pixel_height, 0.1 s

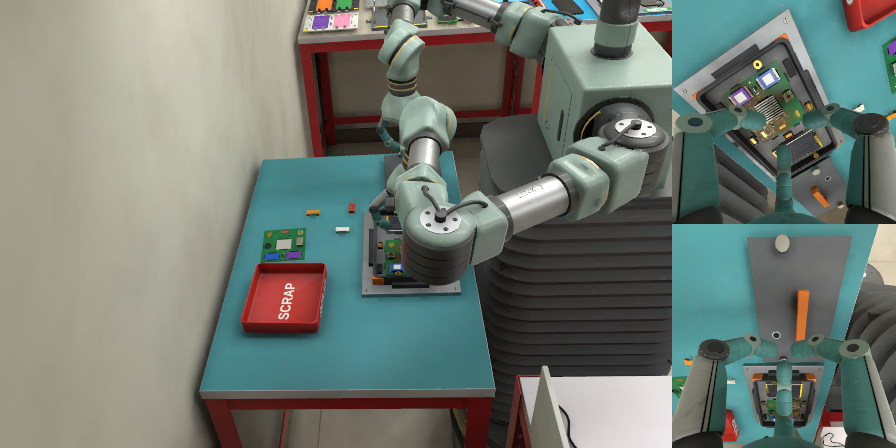R 89 730 1175, 0 100 0, 84 0 -55, 17, tips 0 -16 133, 14 9 133, -14 9 132. L 65 749 917, -20 98 1, -98 -20 6, 44, tips 0 31 133, 26 -15 132, -26 -15 132. Base. Camera 825, -5 62 78, 100 9 0

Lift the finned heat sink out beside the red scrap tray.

R403150095500500500499t500500500i501500500m500500500 L401236063500500500501t500499501i500500500m500500500 B500500500
